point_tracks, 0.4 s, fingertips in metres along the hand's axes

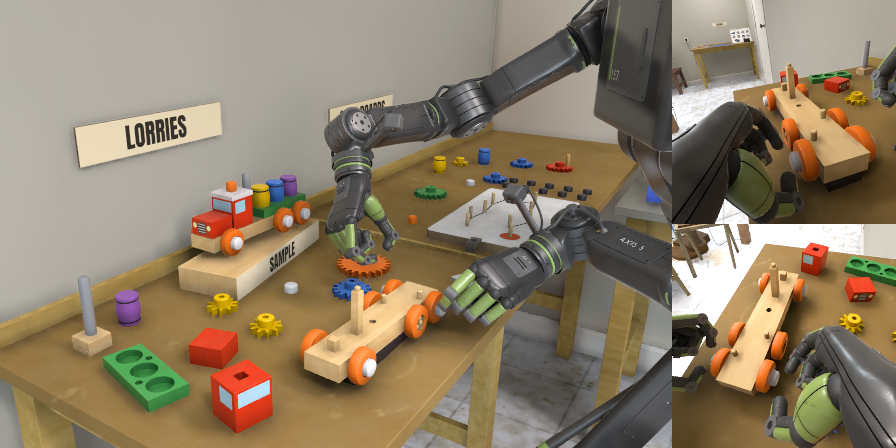R 72 53 957, 52 85 6, -58 41 -70, 15, tips 17 25 107, 17 68 108, 6 43 74, -10 40 66, -22 39 59. L 157 124 887, -65 68 35, 54 8 84, 15, tips 17 -25 106, 17 -68 108, 6 -43 74, -10 -40 66, -22 -39 59. Base. Camera 1244, 1 -94 -34
0: (341.2, 190.6, 0.949)
1: (388.2, 252.6, 0.969)
2: (375.9, 263.0, 0.945)
3 thumb: (0.017, 0.025, 0.107)
4 index: (0.017, 0.068, 0.108)
5 middle: (0.006, 0.043, 0.074)
6 ring: (-0.010, 0.040, 0.066)
7 little: (-0.022, 0.039, 0.059)
10: (509.2, 255.1, 0.845)
11: (450.6, 310.4, 0.902)
12: (440.9, 311.3, 0.872)
13 thumb: (0.017, -0.025, 0.106)
14 index: (0.017, -0.068, 0.108)
15 middle: (0.006, -0.043, 0.074)
16 ring: (-0.010, -0.040, 0.066)
17 little: (-0.022, -0.039, 0.059)
base: (0.000, 0.000, 0.000)

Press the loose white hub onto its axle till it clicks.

0: (341.8, 197.5, 0.953)
1: (388.7, 259.0, 0.973)
2: (376.5, 269.6, 0.948)
6 ring: (-0.010, 0.041, 0.066)
7 little: (-0.021, 0.039, 0.059)
10: (510.8, 256.2, 0.848)
11: (453.3, 311.5, 0.906)
12: (443.0, 312.2, 0.877)
13 thumb: (0.017, -0.026, 0.106)
16 ring: (-0.010, -0.040, 0.065)
17 little: (-0.021, -0.039, 0.059)
